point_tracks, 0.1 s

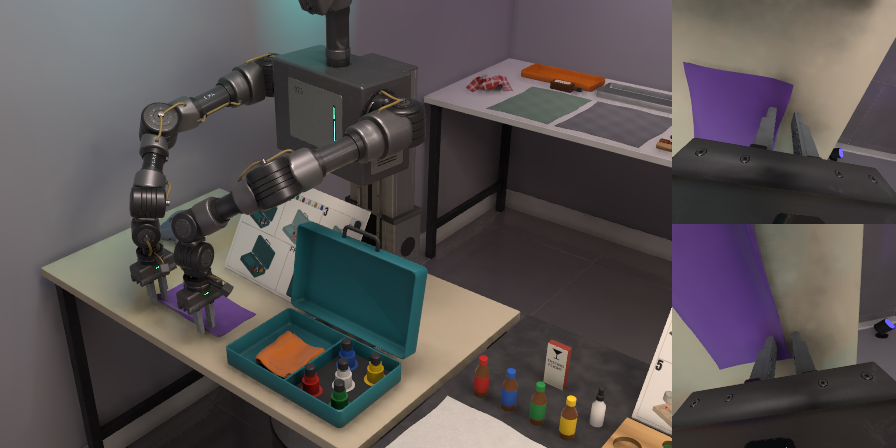R -465 193 2219, 5 86 51, -67 41 -61, 22. L -324 252 2103, 5 86 51, -67 41 -62, 22. Base. Camera 1230, -2 -88 -47
0: (150.7, 258.3, 2.157)
1: (164.6, 292.7, 2.232)
2: (151.6, 300.2, 2.206)
10: (198.1, 284.5, 2.042)
11: (198.1, 328.3, 2.090)
12: (211.2, 320.1, 2.116)
base: (0.000, 0.000, 0.000)

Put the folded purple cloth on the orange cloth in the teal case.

0: (149.2, 257.1, 2.153)
1: (162.4, 292.4, 2.225)
2: (149.3, 299.6, 2.199)
10: (196.9, 281.0, 2.036)
11: (195.8, 325.6, 2.081)
12: (209.1, 317.8, 2.108)
